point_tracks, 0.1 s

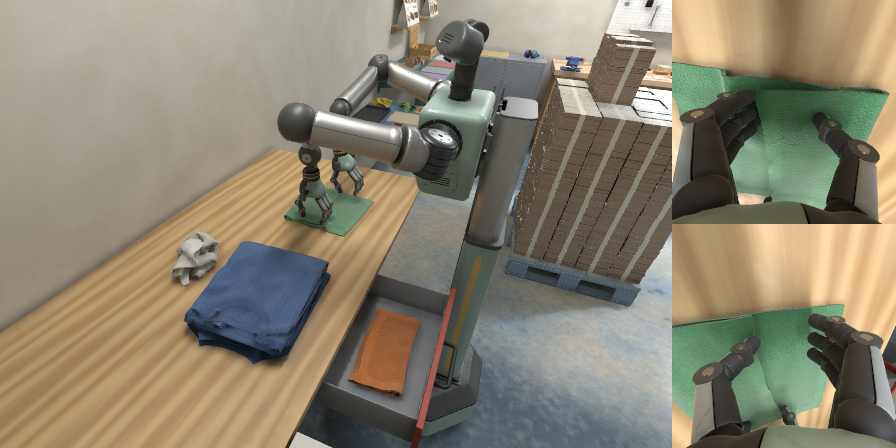R 49 -137 1528, 20 87 46, 89 3 -45, 55, tips 0 -37 145, 23 36 146, 0 36 147, -23 36 146. L -80 -32 1395, 3 85 53, -92 -19 35, 67, tips 0 43 145, 23 -41 147, 0 -41 147, -23 -41 147. Base. Camera 1635, 3 -83 -55
0: (341.7, 159.7, 1.474)
1: (339.0, 188.4, 1.545)
2: (356.2, 188.2, 1.512)
3: (0.000, -0.037, 0.145)
4: (0.023, 0.036, 0.146)
5: (0.000, 0.036, 0.147)
6: (-0.023, 0.036, 0.146)
10: (311.0, 184.3, 1.331)
11: (302.3, 212.1, 1.410)
12: (323.9, 216.4, 1.380)
13: (0.000, 0.043, 0.145)
14: (0.023, -0.041, 0.147)
15: (0.000, -0.041, 0.147)
16: (-0.023, -0.041, 0.147)
base: (0.000, 0.000, 0.000)

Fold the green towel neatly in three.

0: (341.7, 159.7, 1.474)
1: (338.9, 188.3, 1.545)
2: (356.1, 188.2, 1.512)
4: (0.023, 0.035, 0.146)
5: (0.000, 0.035, 0.147)
10: (311.6, 184.7, 1.330)
11: (302.1, 212.2, 1.410)
12: (325.3, 216.9, 1.378)
13: (0.000, 0.048, 0.145)
14: (0.023, -0.045, 0.147)
15: (0.000, -0.045, 0.147)
16: (-0.023, -0.046, 0.147)
